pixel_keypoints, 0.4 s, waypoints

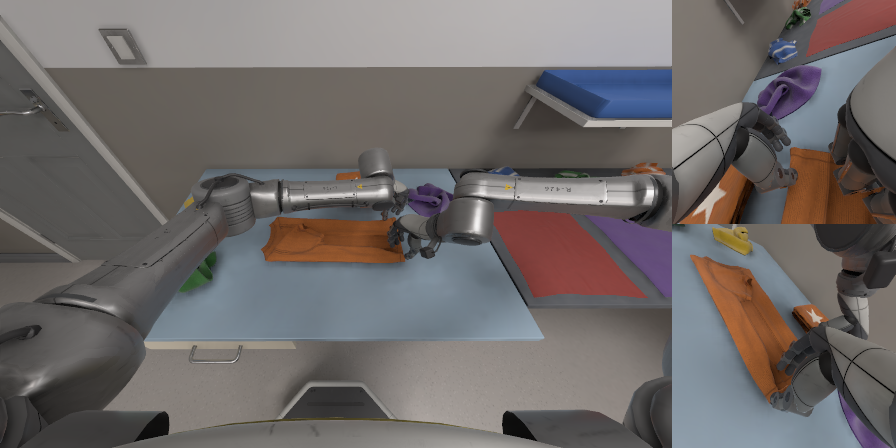R 185 70 638, 0 67 75, -50 -65 58, 35, tips 14 25 134, 25 76 136, 7 77 135, -11 77 132. L 180 -34 732, -4 69 72, -76 45 -47, 36, tips 14 -25 134, 25 -77 135, 7 -77 135, -11 -77 131. Base. Head 0 48. Camera 1341, 0 -67 -75

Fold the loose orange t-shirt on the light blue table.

R570508549568558540554534545t500500500i500500500m500500500r500500500 L560453537545502530558489534t500500500m500500500r500500500
